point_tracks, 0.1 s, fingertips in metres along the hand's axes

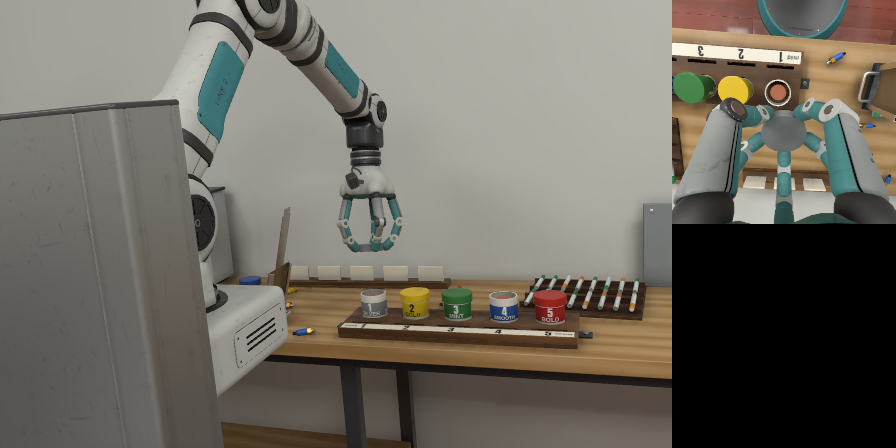R 63 38 1290, 4 100 1, -31 0 95, 48, tips 0 -32 146, 31 -10 146, 19 26 146, -19 26 146, -30 -10 146. Base. Camera 427, -9 -98 -18
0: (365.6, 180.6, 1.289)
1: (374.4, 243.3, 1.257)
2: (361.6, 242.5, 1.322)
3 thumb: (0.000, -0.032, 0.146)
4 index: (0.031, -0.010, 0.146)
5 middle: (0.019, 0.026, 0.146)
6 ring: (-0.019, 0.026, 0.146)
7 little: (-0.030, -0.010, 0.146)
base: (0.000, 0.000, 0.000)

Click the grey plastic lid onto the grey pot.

0: (370.2, 197.7, 1.277)
1: (377.8, 261.0, 1.251)
2: (366.9, 260.1, 1.301)
3 thumb: (0.000, -0.018, 0.140)
4 index: (0.010, -0.005, 0.137)
5 middle: (0.006, 0.009, 0.137)
6 ring: (-0.007, 0.009, 0.137)
7 little: (-0.010, -0.003, 0.137)
